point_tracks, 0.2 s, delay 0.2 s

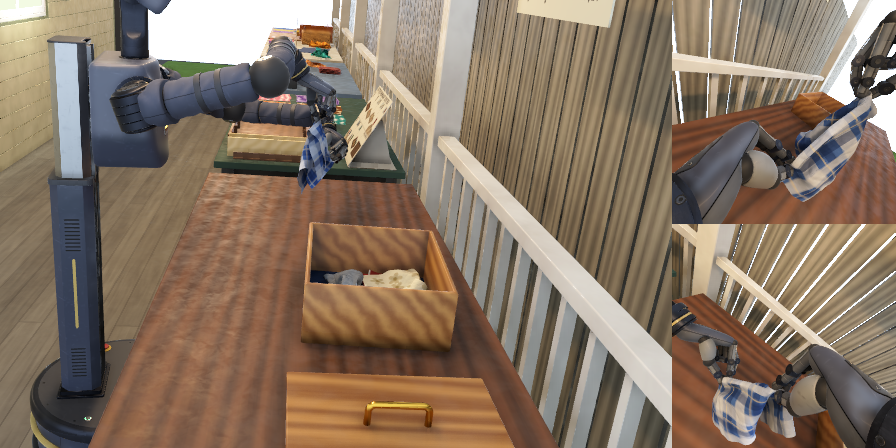R -41 -297 1958, 1 93 37, 99 -5 12, 0, tips 13 38 124, 24 47 125, 7 50 125, -10 42 56, -22 42 51. L -34 -195 2085, -41 72 -55, -89 -18 42, 0, tips 13 -39 125, 24 -50 126, 5 -52 126, -11 -43 56, -22 -42 51. Base. Camera 686, 8 -94 -33
0: (319.8, 74.8, 1.914)
1: (316.9, 117.9, 1.957)
2: (324.0, 117.6, 1.959)
3: (0.013, 0.038, 0.124)
4: (0.024, 0.047, 0.125)
5: (0.007, 0.050, 0.125)
6: (-0.010, 0.042, 0.056)
7: (-0.022, 0.042, 0.051)
10: (340.0, 132.1, 2.151)
11: (320.9, 157.7, 2.089)
12: (326.7, 158.6, 2.081)
13: (0.013, -0.039, 0.125)
14: (0.024, -0.050, 0.126)
15: (0.005, -0.052, 0.126)
16: (-0.011, -0.043, 0.056)
17: (-0.022, -0.042, 0.051)
base: (0.000, 0.000, 0.000)

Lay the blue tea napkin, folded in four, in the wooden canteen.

0: (326.0, 81.2, 1.909)
1: (322.8, 123.9, 1.956)
2: (329.8, 123.6, 1.959)
3: (0.017, 0.056, 0.117)
4: (0.021, 0.039, 0.122)
5: (0.006, 0.042, 0.121)
6: (-0.011, 0.043, 0.056)
7: (-0.021, 0.041, 0.051)
10: (339.3, 126.8, 2.157)
11: (323.8, 156.4, 2.104)
12: (329.9, 157.4, 2.098)
13: (0.017, -0.060, 0.117)
14: (0.021, -0.039, 0.121)
15: (0.005, -0.041, 0.121)
16: (-0.011, -0.042, 0.056)
17: (-0.021, -0.041, 0.051)
